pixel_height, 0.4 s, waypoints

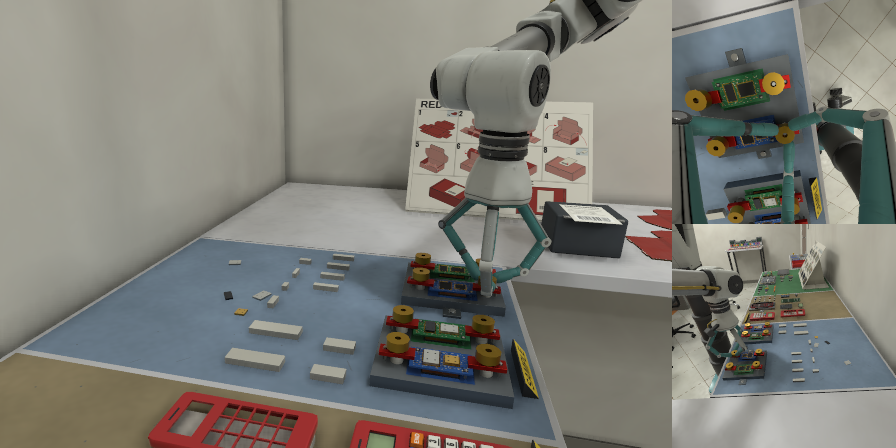R 216 287 579, 2 100 4, 58 2 -82, 20, tips 0 -15 165, 17 3 167, -10 13 167. Base. Camera 298, 0 30 95, 100 -2 0

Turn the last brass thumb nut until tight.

R484296011500518501484t500521486i467494481m520476481 B501501500
